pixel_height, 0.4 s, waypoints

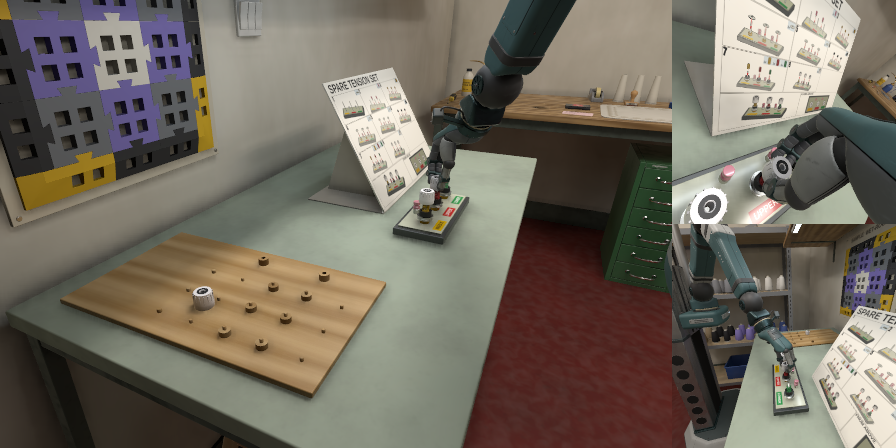R 210 290 836, -13 99 -1, -9 0 100, 21, tips 15 28 124, 24 64 125, 7 64 125. Base. Camera 375, 0 42 91, 100 0 0

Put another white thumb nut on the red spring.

R437180084499507505505t500497500i500503500m501503500 B500500500
